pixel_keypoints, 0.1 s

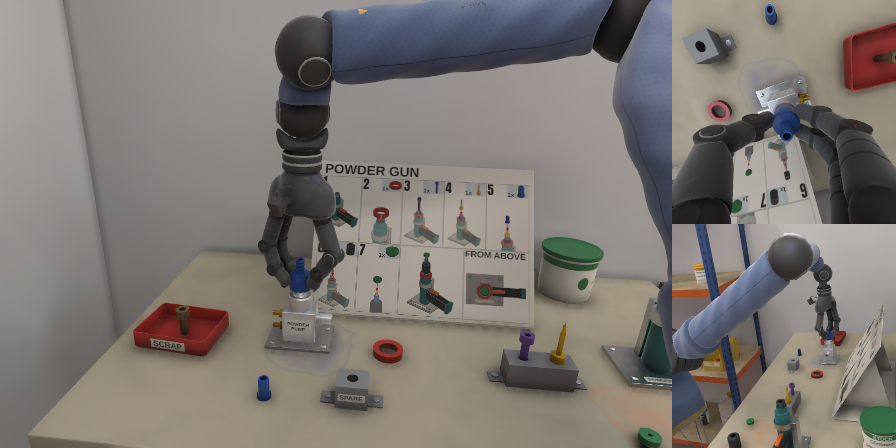R -57 84 762, -3 94 35, -88 -20 44, 24, tips 0 -23 176, 15 22 177, -15 24 178. Base. Camera 468, 3 -94 -35

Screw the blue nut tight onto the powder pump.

R464472500470579501458571498t500529487i500480492m500476491 B500500500
